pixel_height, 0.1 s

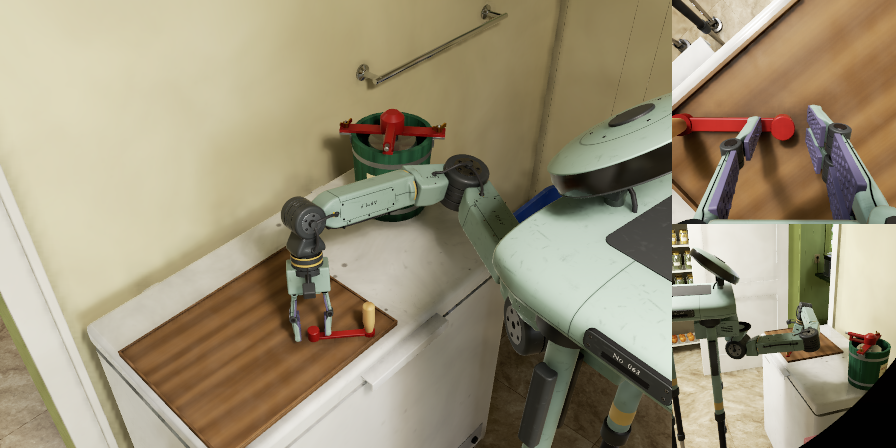R -91 1028 957, 2 97 -25, -100 0 -7, 48. Base. Camera 1067, -3 62 78, 100 4 0

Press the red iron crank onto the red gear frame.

R312327037500500500463
